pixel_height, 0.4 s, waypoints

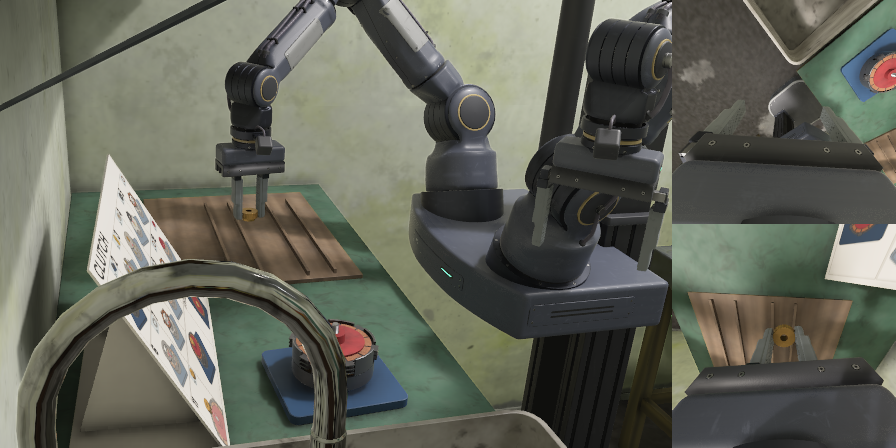R -126 474 1245, -1 100 0, -91 0 -42, 30. L 318 331 813, 0 100 0, -88 0 48, 110. Base. Camera 611, 2 37 93, 100 -6 0

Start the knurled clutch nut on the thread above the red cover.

R280236145500460500470 L589246280 B500500500
